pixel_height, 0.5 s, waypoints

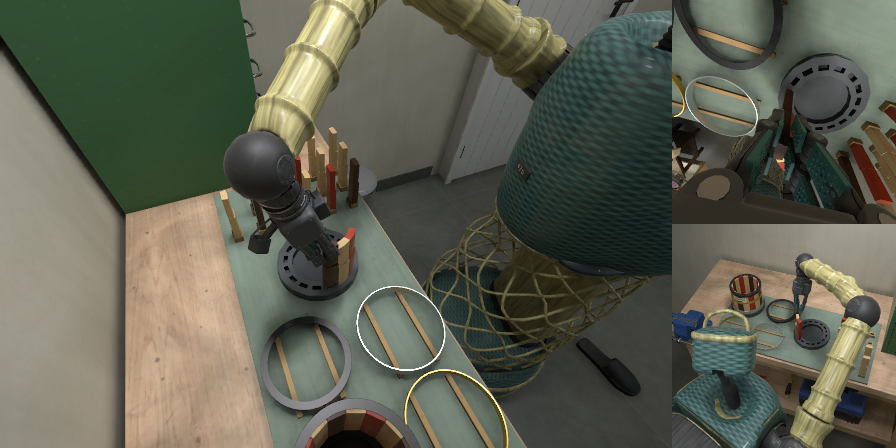R -19 482 352, 31 94 13, -39 0 92, 13. Base. Camera 653, 1 76 65, 100 -1 0

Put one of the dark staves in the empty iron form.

R321253157500500500494 B500500500
